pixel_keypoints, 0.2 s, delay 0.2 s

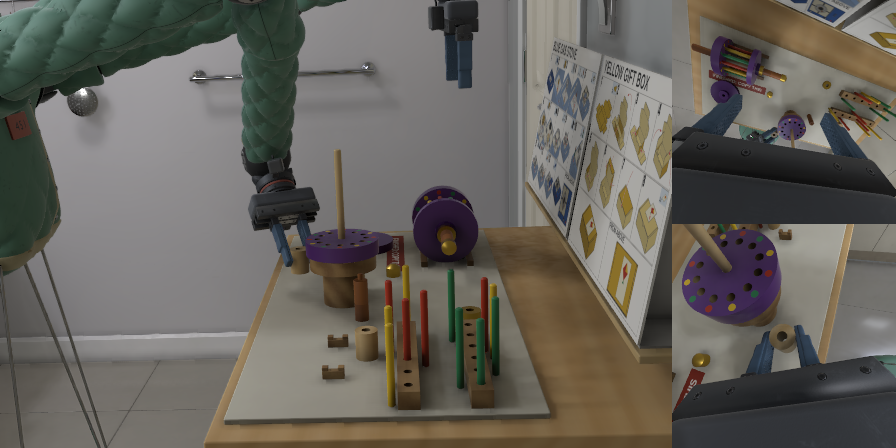R -61 54 1528, 30 84 -45, -93 14 -35, 30. L 198 -239 1479, 5 97 26, 4 26 -97, 110. Camera 509, -5 -97 -26

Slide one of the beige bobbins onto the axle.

R441376485467460480456463487 L619166500
